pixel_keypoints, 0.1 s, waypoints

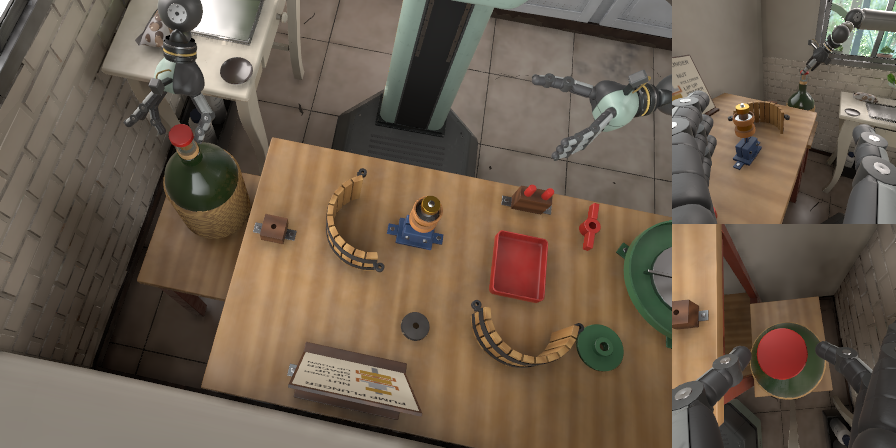R -314 -187 1044, -17 83 54, -97 -23 5, 60, tips 0 -40 145, 23 95 135, 0 37 146, -23 92 137. L 396 -202 949, -99 15 -2, -15 -92 37, 126, tips 0 76 145, 23 -74 147, 0 -74 147, -23 -74 147. Camera 1089, 3 -34 -94

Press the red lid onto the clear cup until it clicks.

R342270487364365492323351492t500500500i500507494m500501500r500510493 L778319500702285500726386500
